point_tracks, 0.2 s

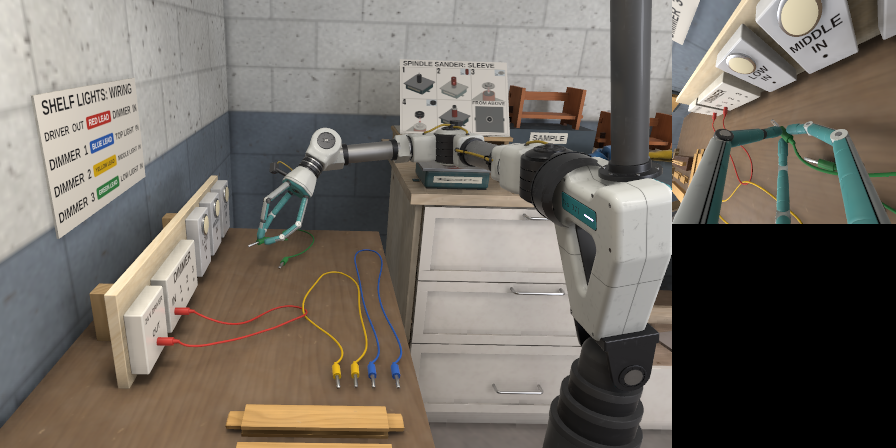R -177 33 1184, -51 81 -28, 43 53 73, 10, tips 0 -10 198, 11 4 199, -12 5 199. Base. Camera 529, 3 -94 -35
0: (289.0, 197.4, 1.218)
1: (258.9, 233.5, 1.173)
2: (265.7, 239.8, 1.195)
3: (0.000, -0.010, 0.198)
4: (0.011, 0.004, 0.199)
5: (-0.012, 0.005, 0.199)
base: (0.000, 0.000, 0.000)

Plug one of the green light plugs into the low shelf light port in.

0: (292.0, 201.1, 1.191)
1: (257.5, 236.4, 1.163)
2: (262.6, 241.0, 1.176)
3: (0.000, -0.009, 0.198)
4: (0.005, 0.003, 0.197)
5: (-0.005, 0.003, 0.197)
